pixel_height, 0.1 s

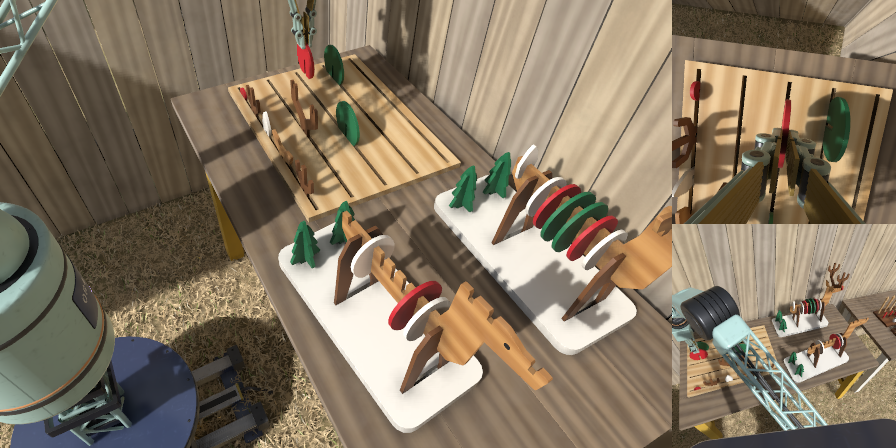R -81 701 1285, 1 100 0, 89 -1 45, 7. Base. Camera 875, 1 76 65, 100 -1 0

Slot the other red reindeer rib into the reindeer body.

R305031208500504500493
